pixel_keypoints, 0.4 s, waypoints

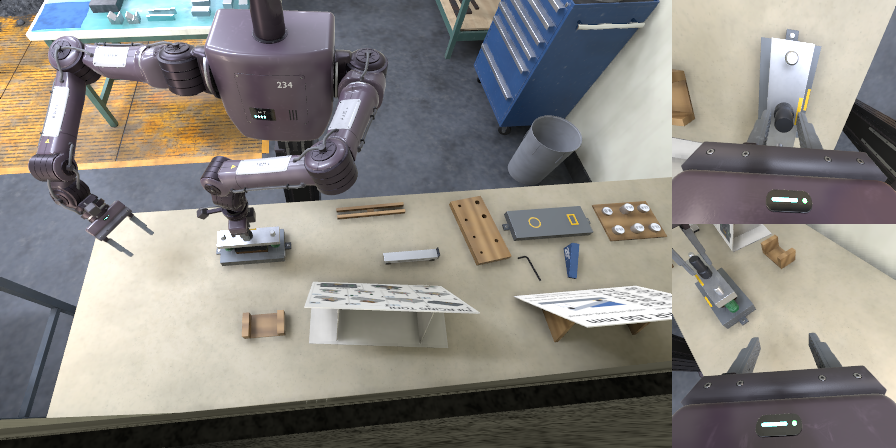R -575 53 987, 60 65 46, -50 76 -42, 70. L -279 23 1049, -2 47 88, -13 -87 47, 37. Base. Camera 1922, 2 -48 -88

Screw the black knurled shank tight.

R266485500315508500292544500 L401481500403503494417516506 B500500500
